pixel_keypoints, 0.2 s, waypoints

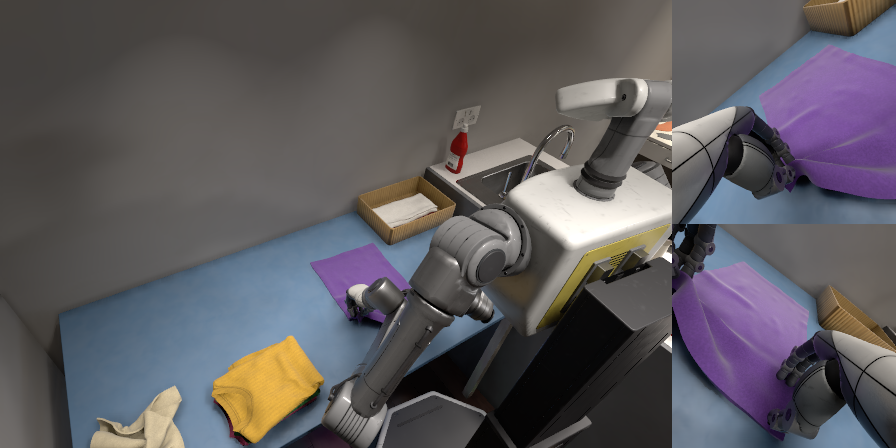R 274 281 1318, -7 72 69, -40 -66 64, 40, tips 14 24 134, 25 79 136, 7 79 135, -12 80 132. L 79 277 1252, -3 77 63, 50 56 -66, 0, tips 18 -47 132, 24 -64 135, 7 -63 135, -11 -58 132. Base. Camera 1081, 5 -75 -66

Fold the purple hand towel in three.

R590592501587638498576612503t499494500i500503500m500503500r500503500 L527592500525631503523629498t501482492i498515494m499506497r500500500 B500500500
